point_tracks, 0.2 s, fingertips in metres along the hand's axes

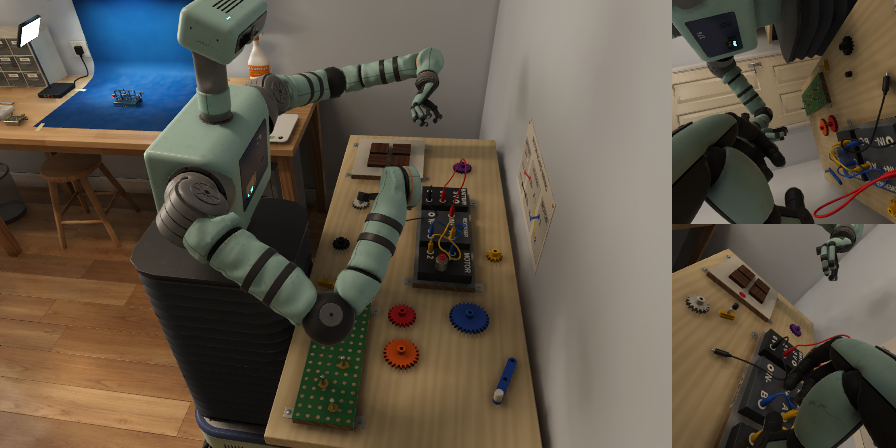R 158 -22 1121, 5 68 73, 38 -69 62, 14, tips 14 21 90, 14 58 91, 5 37 63. L 264 -272 1326, 47 87 -14, 78 -33 53, 14, tips 14 -21 90, 14 -58 92, 5 -37 62. Base. Camera 907, -6 -76 -64
0: (406.0, 174.5, 1.034)
1: (401.1, 218.7, 1.110)
2: (405.5, 208.8, 1.131)
3 thumb: (0.014, 0.021, 0.090)
4 index: (0.014, 0.058, 0.091)
5 middle: (0.005, 0.037, 0.063)
10: (410.1, 87.2, 1.342)
11: (435.6, 122.4, 1.335)
12: (427.2, 125.3, 1.317)
13 thumb: (0.014, -0.021, 0.090)
14 index: (0.014, -0.058, 0.092)
15 middle: (0.005, -0.037, 0.062)
base: (0.000, 0.000, 0.000)

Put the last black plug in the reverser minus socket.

0: (405.0, 166.6, 1.081)
1: (399.7, 210.0, 1.156)
2: (403.3, 200.7, 1.178)
3 thumb: (0.014, 0.020, 0.090)
10: (410.2, 85.7, 1.342)
11: (435.8, 120.9, 1.334)
12: (427.3, 123.8, 1.316)
13 thumb: (0.013, -0.021, 0.090)
14 index: (0.014, -0.059, 0.092)
15 middle: (0.005, -0.036, 0.061)
